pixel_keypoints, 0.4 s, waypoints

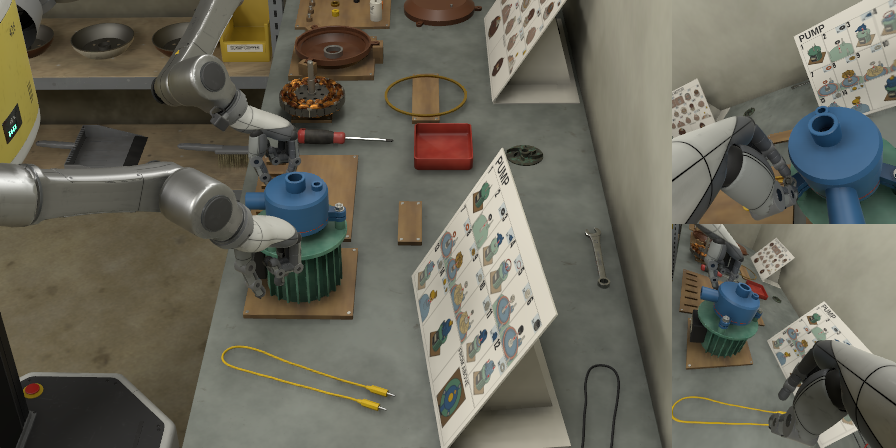R -98 86 1616, 4 80 59, 75 -42 51, 9, tips 16 32 134, 17 69 136, 7 47 81, -11 44 71. L -100 -76 1924, 8 87 48, -93 24 -27, 4, tips 16 -37 134, 17 -66 135, 7 -47 74, -11 -43 66. Base. Camera 1246, -4 -81 -59

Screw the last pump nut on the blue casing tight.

R426487500426592501440580499t500500500i500500500m500500500r500500499 L429343496439438498444430501t501484494i502516494m500500504r500499503 B500500500
